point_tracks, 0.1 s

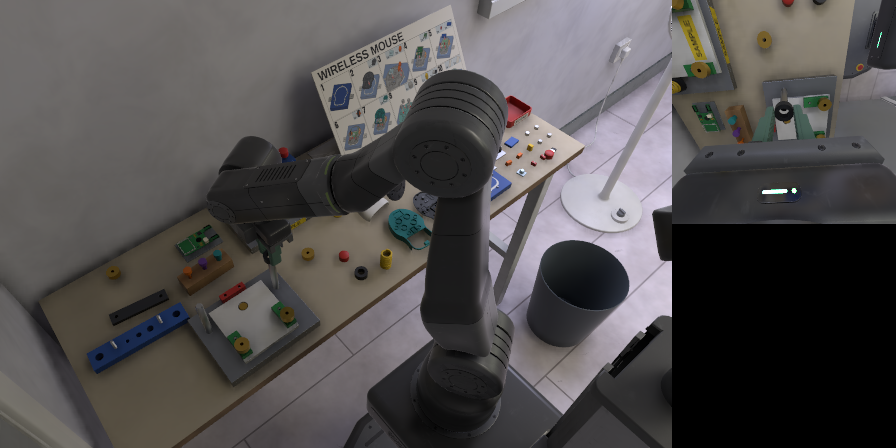R -123 53 1005, 3 63 78, 62 60 -51, 26. Base. Camera 945, -2 -63 -77
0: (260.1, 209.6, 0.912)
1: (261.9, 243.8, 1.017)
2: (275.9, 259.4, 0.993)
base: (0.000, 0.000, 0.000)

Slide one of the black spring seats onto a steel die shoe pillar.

0: (260.1, 211.7, 0.914)
1: (265.8, 250.0, 1.013)
2: (271.8, 256.7, 1.003)
